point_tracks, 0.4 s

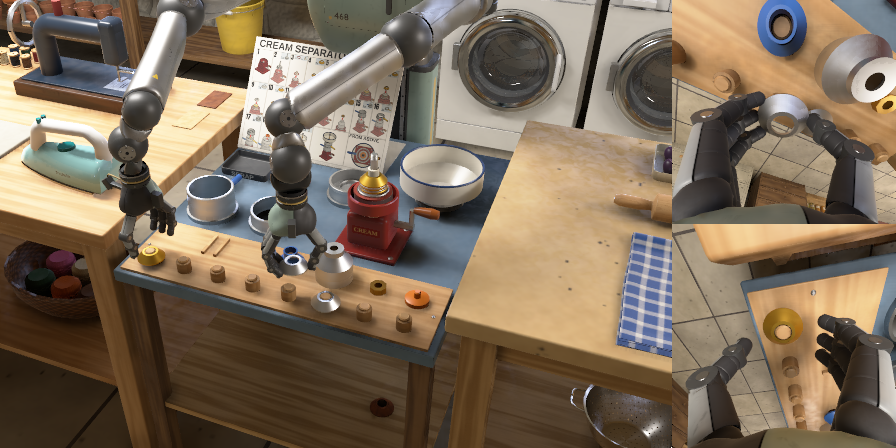R -401 31 1604, 2 80 60, 45 -54 71, 76, tips 0 -47 145, 23 46 146, 0 46 147, -23 46 146. L -84 79 1502, -1 82 57, 100 -1 3, 54, tips 0 35 145, 23 -30 146, 0 -36 147, -23 -29 146. Base. Camera 1010, -1 -82 -58
0: (137.3, 191.0, 1.533)
1: (132.5, 250.2, 1.570)
2: (160.9, 225.3, 1.639)
3: (0.000, -0.047, 0.145)
4: (0.023, 0.046, 0.146)
5: (0.000, 0.046, 0.147)
6: (-0.023, 0.046, 0.146)
10: (291.3, 212.7, 1.433)
11: (311.4, 262.1, 1.503)
12: (274.5, 262.6, 1.501)
13: (0.000, 0.035, 0.145)
14: (0.023, -0.030, 0.146)
15: (0.000, -0.036, 0.147)
16: (-0.023, -0.029, 0.146)
base: (0.000, 0.000, 0.000)

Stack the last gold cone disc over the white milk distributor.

0: (137.7, 190.8, 1.532)
1: (132.7, 250.1, 1.570)
2: (161.2, 225.2, 1.638)
3: (0.000, -0.048, 0.145)
4: (0.023, 0.045, 0.146)
10: (311.3, 164.9, 1.423)
11: (327.0, 216.7, 1.493)
12: (297.3, 217.0, 1.492)
13: (0.000, 0.026, 0.143)
14: (0.023, -0.027, 0.146)
15: (0.000, -0.026, 0.145)
16: (-0.023, -0.027, 0.145)
